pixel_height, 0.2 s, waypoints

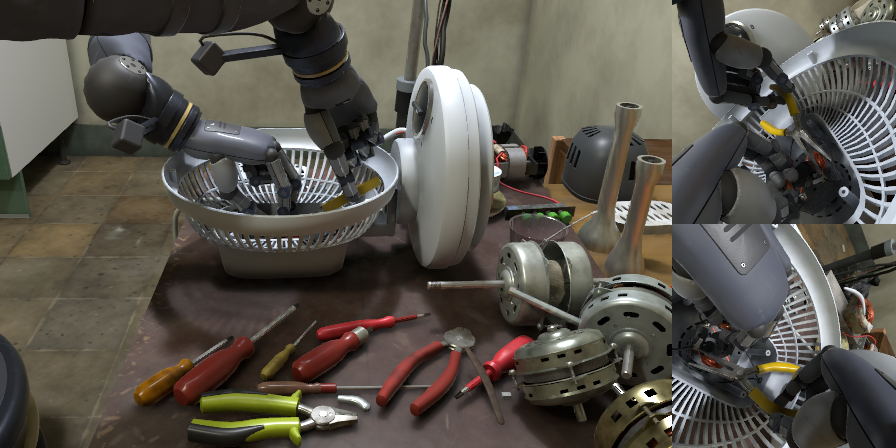R 22 292 661, 33 88 -34, 7 33 94, 0, tips 15 38 123, 17 57 125, 7 45 63, -10 43 56, -22 42 51. L -72 347 703, 32 95 4, -94 32 -8, 5, tips 14 -38 122, 24 -57 124, 6 -59 124, -10 -41 61, -21 -41 55. Camera 396, 1 45 89, 100 -2 0

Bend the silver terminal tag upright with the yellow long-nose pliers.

R351188105502502501501t509531484i506467481m500500501r500500500l501499500 L270221040500500501498t501499501i500500500m500503500r500500500l500501500
